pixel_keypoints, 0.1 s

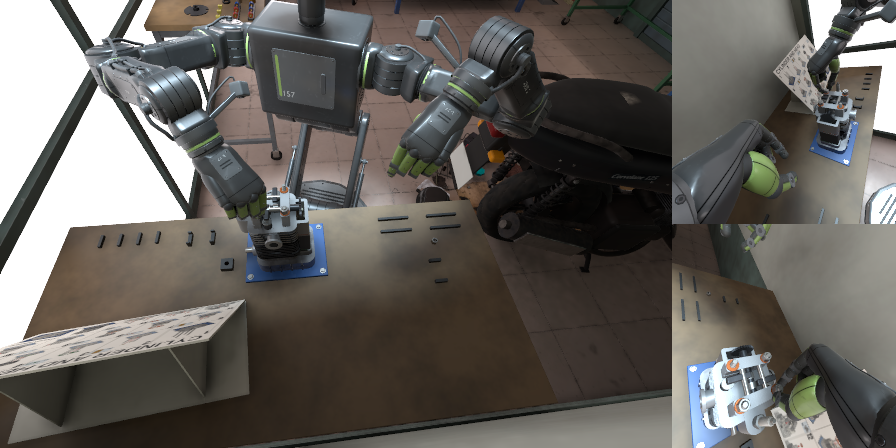R -154 -24 579, -3 56 83, 75 56 -35, 1, tips 15 34 124, 16 56 125, 6 44 64, -10 41 56, -22 41 51. L 112 -106 561, -25 41 88, 56 -68 48, 11, tips 15 -28 125, 15 -65 126, 7 -43 74, -10 -40 66, -22 -39 59. Base. Camera 1498, 3 -55 -83

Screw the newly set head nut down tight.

R402409500414475499420483501t505538479i508463477m500501499r500502499l500500500 L595340500563404498558417502t500500500i500500500m500500499r500500500l500500500 B500500500
